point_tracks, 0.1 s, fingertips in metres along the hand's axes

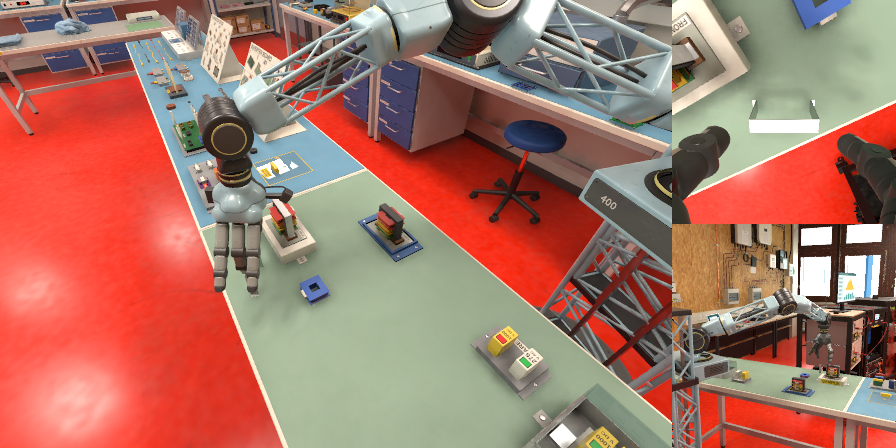R -190 46 731, -2 74 67, -3 67 -74, 99, tips 0 -62 176, 30 119 162, 0 60 178, -30 125 157. Base. Camera 653, -3 -73 -68
0: (240.6, 201.4, 0.650)
1: (255.4, 225.4, 0.775)
2: (243.5, 263.8, 0.687)
3 thumb: (0.000, -0.062, 0.176)
4 index: (0.030, 0.119, 0.162)
5 middle: (0.000, 0.060, 0.178)
6 ring: (-0.030, 0.125, 0.157)
base: (0.000, 0.000, 0.000)

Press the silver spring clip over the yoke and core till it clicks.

0: (235.7, 207.3, 0.658)
1: (252.3, 230.1, 0.783)
2: (242.6, 268.9, 0.695)
4 index: (0.030, 0.124, 0.157)
5 middle: (0.000, 0.061, 0.179)
6 ring: (-0.030, 0.124, 0.157)
